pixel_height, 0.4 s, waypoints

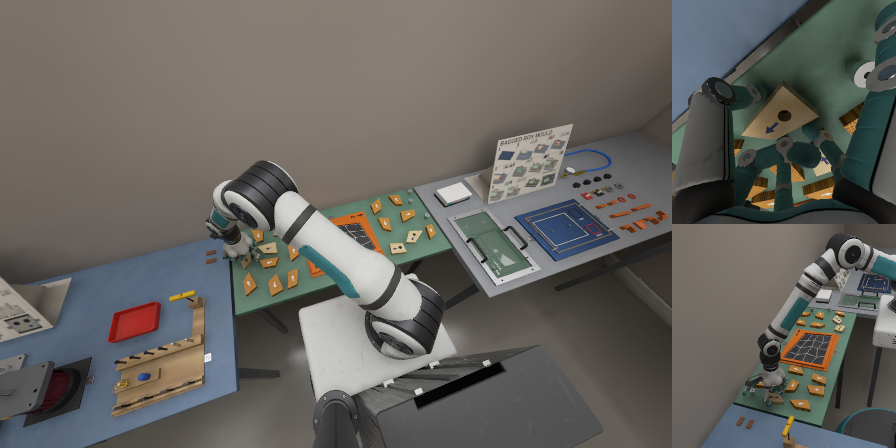R -367 848 407, 0 100 0, 95 0 31, 55, tips 0 -45 147, 111 -36 130, 18 25 147, -18 25 147, 20 7 93. Base. Camera 867, 0 83 56, 100 0 0

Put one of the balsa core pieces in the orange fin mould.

R246255018500501500486t500508500i501500499m496495500r504495500l500500500 B500500500
